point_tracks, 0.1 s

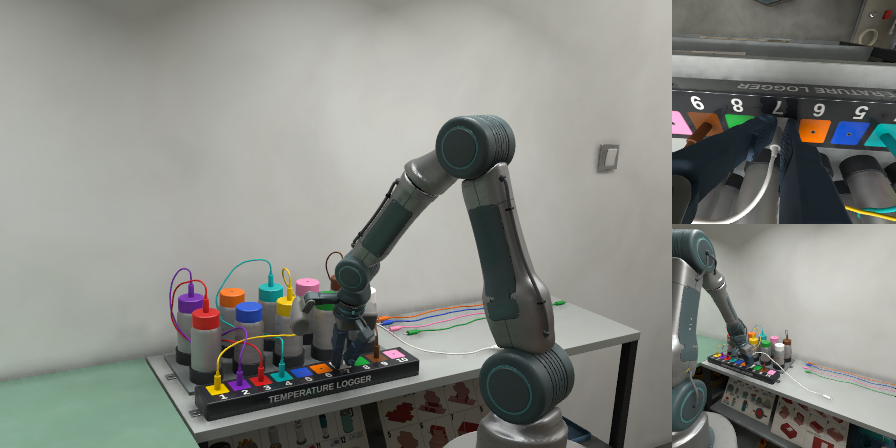R 7 305 1528, -15 86 49, -96 -2 -26, 11. Base. Camera 691, 3 -97 -22
0: (346.8, 317.1, 1.469)
1: (344.9, 359.4, 1.532)
2: (331.6, 359.9, 1.524)
base: (0.000, 0.000, 0.000)

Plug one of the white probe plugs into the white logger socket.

0: (346.4, 316.4, 1.468)
1: (347.0, 358.7, 1.532)
2: (328.9, 359.3, 1.521)
